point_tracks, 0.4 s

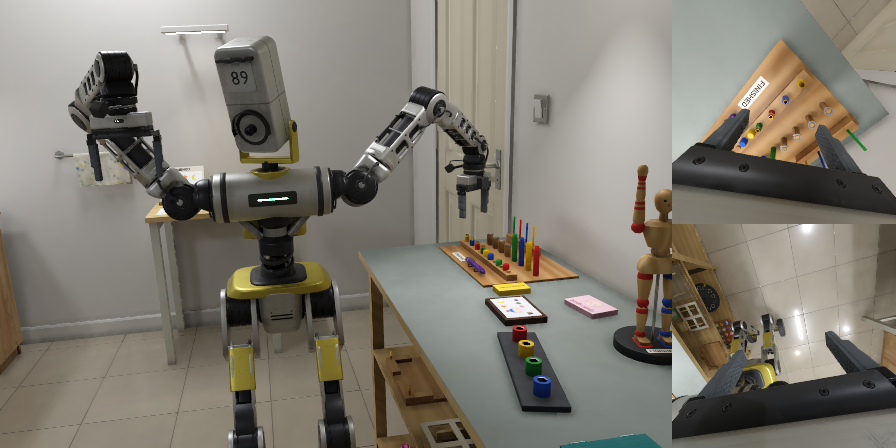R -424 -105 1162, 5 97 24, -99 8 -11, 110. L 433 -40 1785, 5 97 25, 79 -19 58, 92. Base. Camera 559, -5 -97 -24
0: (119.9, 112.5, 1.133)
1: (160.8, 169.8, 1.169)
2: (95.4, 174.2, 1.155)
10: (473.0, 172.7, 1.755)
11: (483.9, 207.4, 1.818)
12: (460.7, 213.6, 1.752)
base: (0.000, 0.000, 0.000)

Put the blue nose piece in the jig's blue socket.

0: (120.1, 112.4, 1.133)
1: (161.0, 169.7, 1.169)
2: (95.5, 174.1, 1.155)
10: (471.9, 188.2, 1.773)
11: (476.0, 224.0, 1.815)
12: (466.9, 226.6, 1.789)
